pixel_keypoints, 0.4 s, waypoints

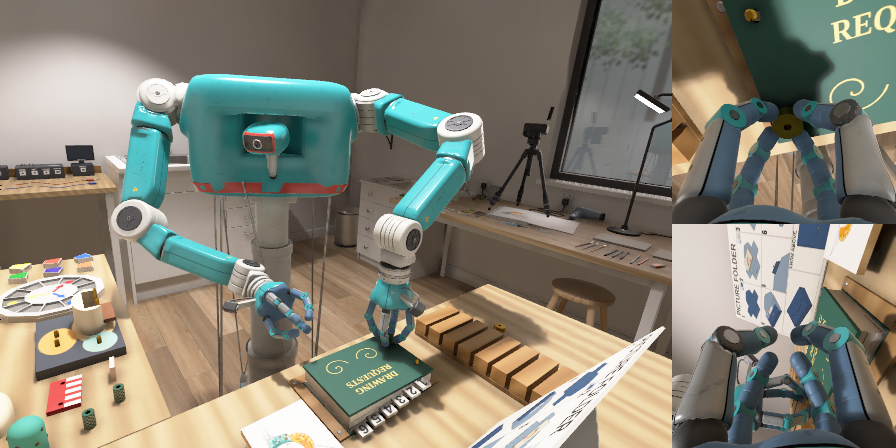R -64 181 669, 63 28 -72, 44 64 63, 20, tips 0 -17 123, 17 0 123, 0 17 123, -17 0 123. L 106 224 742, -4 96 29, -41 24 -88, 22, tips 0 20 123, 16 0 123, 0 -15 123, -20 0 123. Base. Camera 477, 5 -96 -29

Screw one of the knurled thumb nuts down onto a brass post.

R431605500459640503468653498t500500500i500500500m500500499r500500500 L555583500555675494546654506t500503500i504500500m500496500r495500500 B500500500
